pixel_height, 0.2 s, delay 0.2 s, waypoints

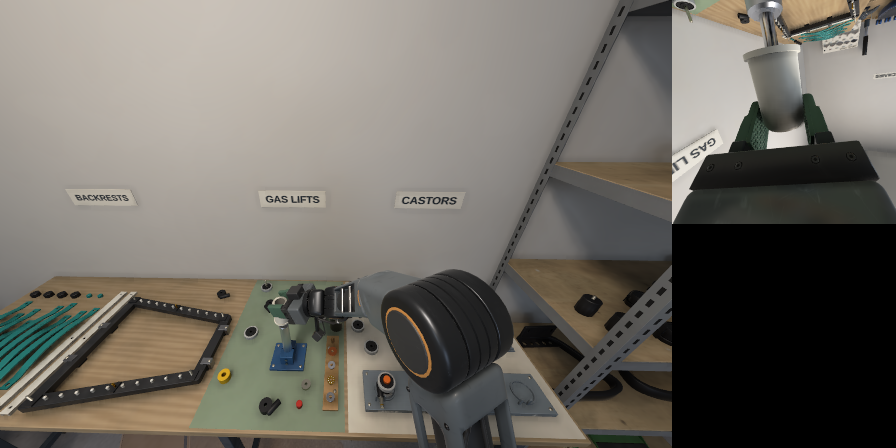R -159 505 441, -88 37 31, -33 1 -94, 43. Base. Camera 766, 0 49 87, 100 0 0

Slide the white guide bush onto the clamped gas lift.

R280308238500501500490 B501500500
